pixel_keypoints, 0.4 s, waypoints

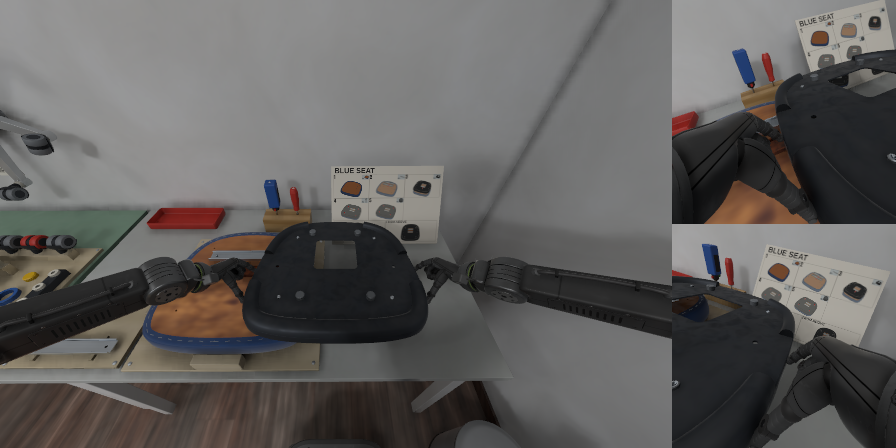R 230 155 598, -49 66 56, -3 -66 75, 61, tips 13 -12 103, 12 86 104, 5 37 62, -9 33 56, -18 33 50. L -235 156 597, 48 66 57, -2 66 -75, 57, tips 13 10 103, 14 -83 106, 5 -36 62, -8 -34 56, -18 -33 50. Base. Head 0 42. Camera 1443, 0 -74 -67

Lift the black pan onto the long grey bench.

R666547497630601508620570487t512511503i506490503m500500500r500500500l500500501 L425547497454601507458571488t511493502i506508502m500500500r500500500l500500500 B500500500
